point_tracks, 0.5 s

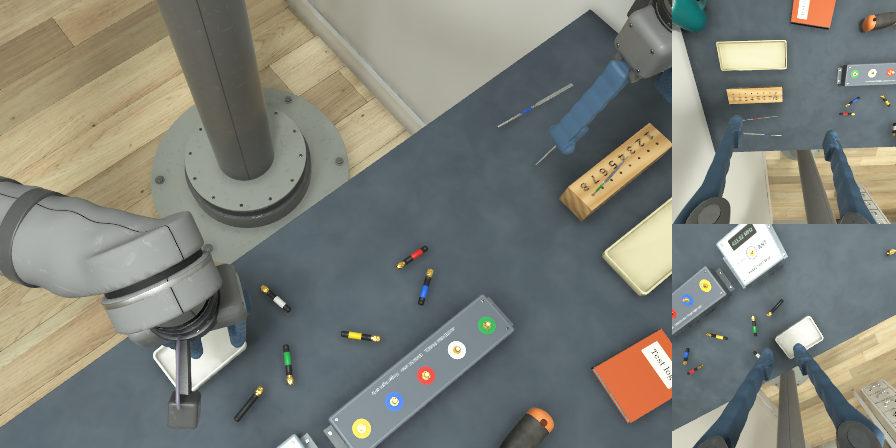R -133 122 701, 0 35 94, -96 25 -10, 31. L 302 -120 690, 0 37 93, -90 41 -16, 124. Camera 821, 0 -37 -93
0: (189.8, 310.0, 0.589)
1: (235.5, 328.8, 0.703)
2: (189.9, 341.2, 0.698)
10: (669.9, 40.7, 0.579)
11: (559.7, 137.4, 0.679)
12: (671.0, 86.2, 0.702)

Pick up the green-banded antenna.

0: (275.2, 354.3, 0.641)
1: (306.1, 369.3, 0.754)
2: (263.3, 376.4, 0.751)
10: (670.1, 40.6, 0.579)
11: (559.8, 137.3, 0.679)
12: (671.0, 86.2, 0.702)
